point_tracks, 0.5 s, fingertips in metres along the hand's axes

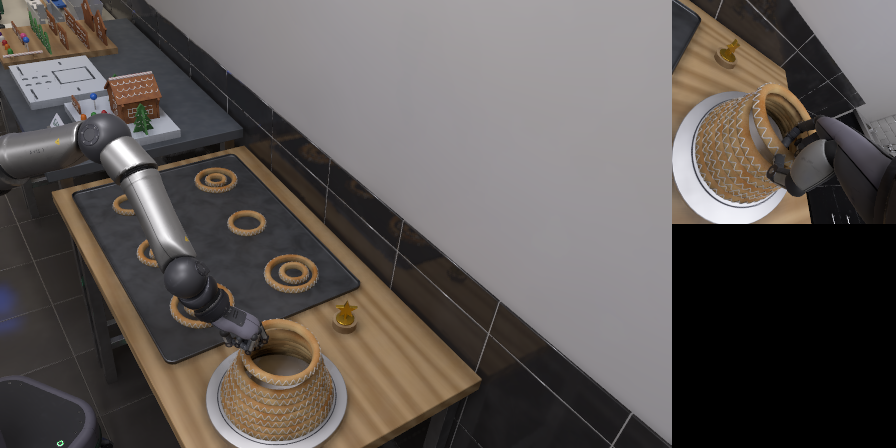R -172 235 1153, -8 80 60, 99 12 -3, 3, tips 15 29 90, 17 52 92, 6 38 52, -8 36 47. Base. Camera 1022, 9 -80 -60
0: (242.8, 302.4, 1.081)
1: (237.1, 347.8, 1.153)
2: (249.2, 349.4, 1.152)
3 thumb: (0.015, 0.029, 0.090)
4 index: (0.017, 0.052, 0.092)
5 middle: (0.006, 0.038, 0.052)
6 ring: (-0.008, 0.036, 0.047)
base: (0.000, 0.000, 0.000)

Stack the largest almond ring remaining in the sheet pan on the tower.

0: (242.0, 307.2, 1.089)
1: (237.2, 352.1, 1.160)
2: (247.7, 353.5, 1.160)
3 thumb: (0.017, 0.038, 0.086)
4 index: (0.017, 0.042, 0.086)
